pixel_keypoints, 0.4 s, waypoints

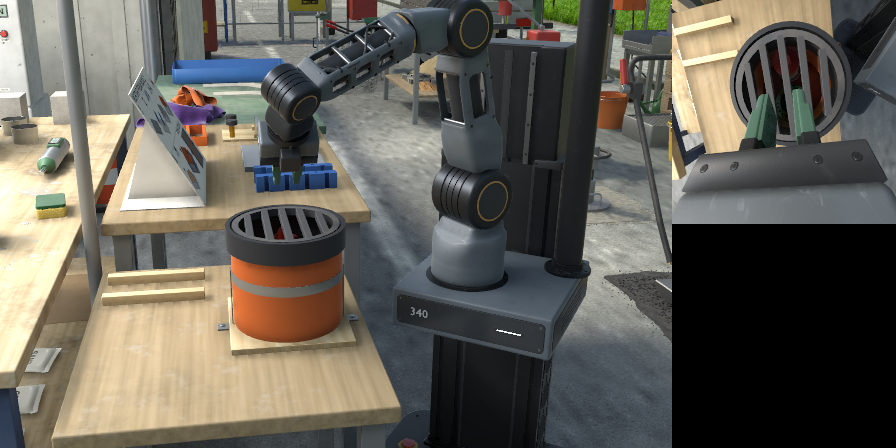R -86 -90 1351, -9 58 81, 99 -5 15, 22. Base. Camera 668, 0 -94 -33

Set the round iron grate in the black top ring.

R453346495438418496462416496 B500500500
